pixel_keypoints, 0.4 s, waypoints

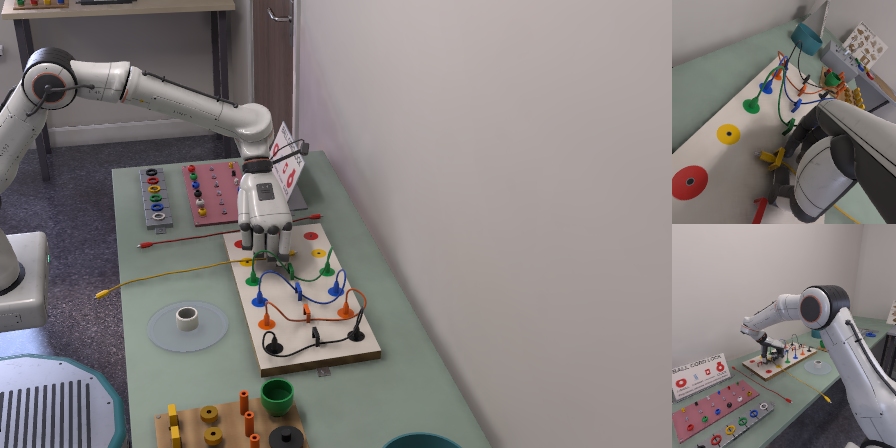R -132 78 1711, -4 85 53, 27 52 -81, 6, tips 24 47 154, 25 87 157, 9 61 103, -14 57 94, -30 55 85. Base. Camera 1002, 4 -85 -53

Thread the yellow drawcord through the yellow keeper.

R430442476429509479432520475t500500500i500499500m500501502r500500500l500500500 B500500500
